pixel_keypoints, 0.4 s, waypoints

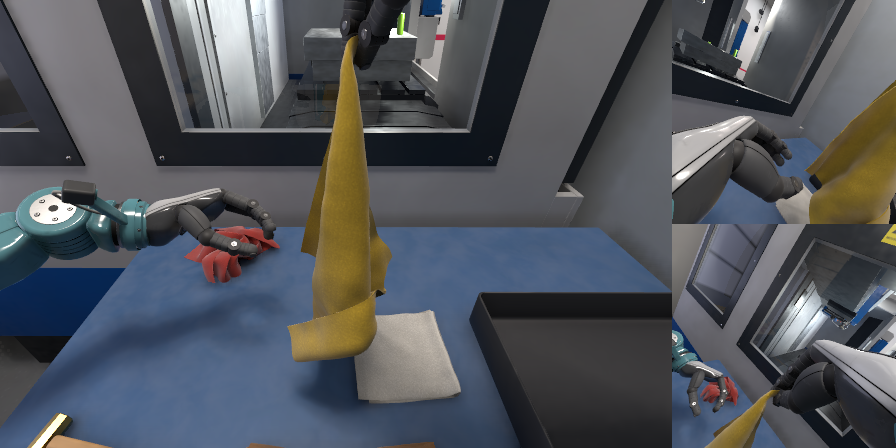R 17 -142 247, -29 60 74, -32 -79 52, 0, tips 11 40 124, 21 45 124, 7 52 127. L -105 18 419, 88 46 -8, -38 60 -71, 28, tips 15 -25 125, 21 -68 125, 4 -69 125. Base. Head 0 36. Camera 469, 0 -81 -58

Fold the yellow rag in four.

R601059501525241500516222500t508531485i498484491m498486493 L350479516422531506435503505t500500500i500500500m500500500 B500500500
